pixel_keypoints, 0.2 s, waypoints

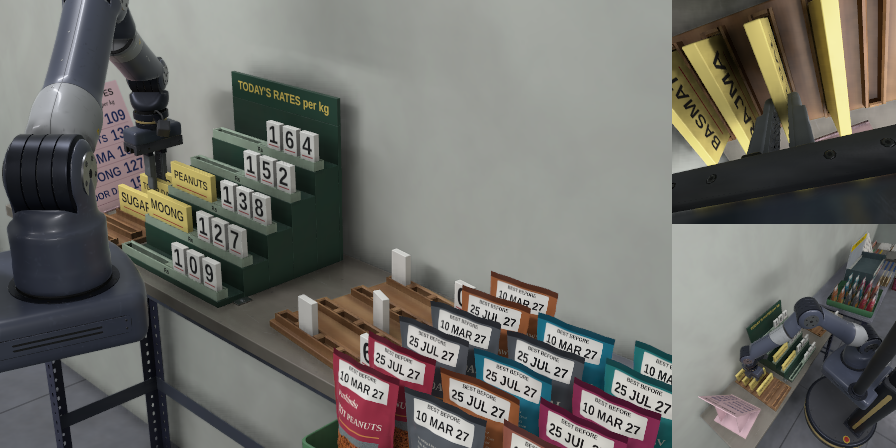R -366 -86 2089, 2 93 38, -73 27 -63, 11. Base. Camera 762, -2 -93 -37

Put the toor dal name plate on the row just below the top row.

R314321492324404491316408494 B500500500
